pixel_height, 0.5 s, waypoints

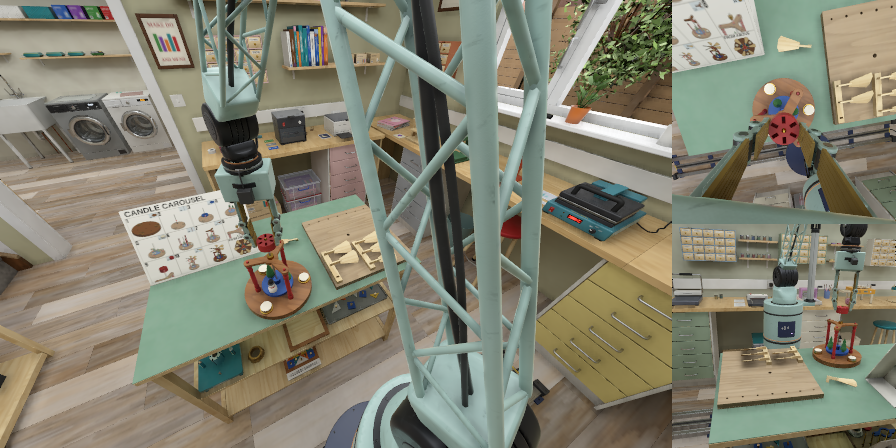R -219 482 497, 0 100 0, 99 0 12, 55. Base. Camera 758, 0 65 76, 100 0 0

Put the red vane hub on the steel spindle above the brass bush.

R265241260500500500490 B500500500
